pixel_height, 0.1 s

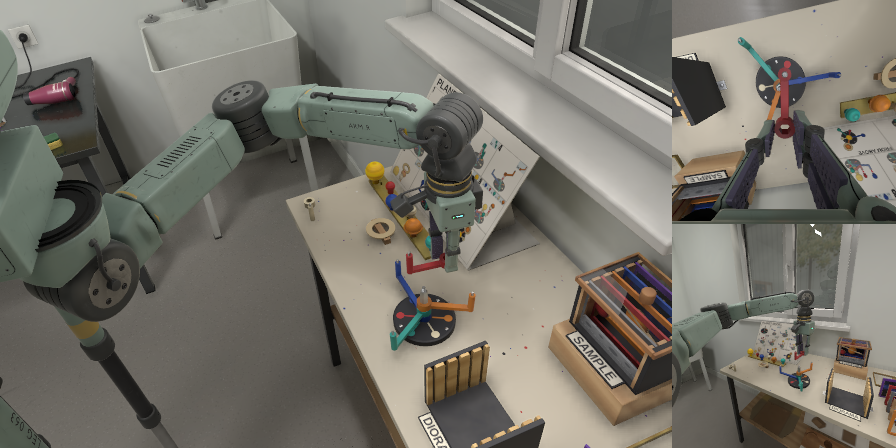R 109 650 632, 1 100 1, -16 -1 99, 23. Base. Camera 801, -8 66 74, 99 11 0

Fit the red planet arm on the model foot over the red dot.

R430264141500527501492 B500500500
